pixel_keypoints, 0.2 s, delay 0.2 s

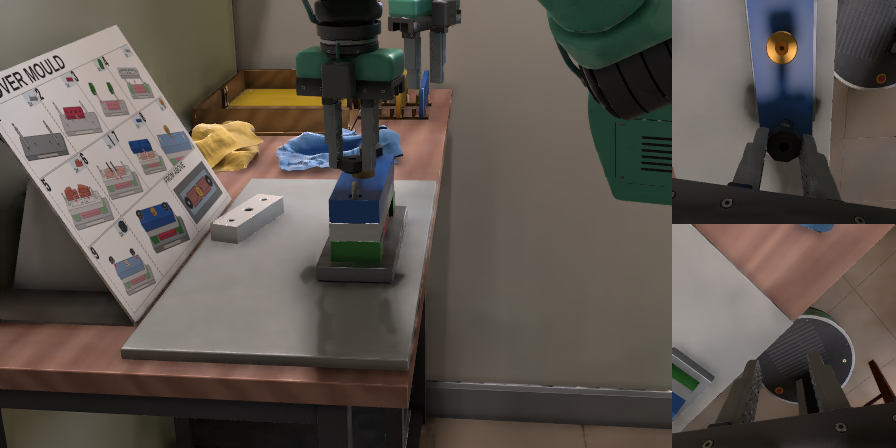R 131 -214 1382, 4 94 33, 69 -27 67, 43. L 19 -75 1065, 3 94 34, 93 9 -35, 29. Base. Camera 1298, -3 -94 -34

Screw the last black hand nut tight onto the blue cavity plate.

R587157500 L514253501526412506508411496 B500500500
